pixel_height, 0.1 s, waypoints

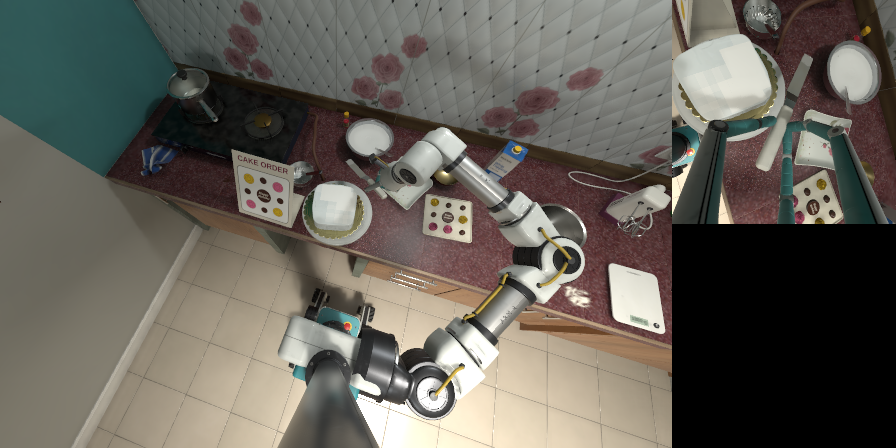R 136 742 432, -17 92 36, 88 -3 48, 11, tips 0 -19 199, 4 8 199, -2 8 198. Base. Camera 961, 0 93 36, 100 0 0

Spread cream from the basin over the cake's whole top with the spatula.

R386206207498422500563t500548477i452467464m547467464 B500500500
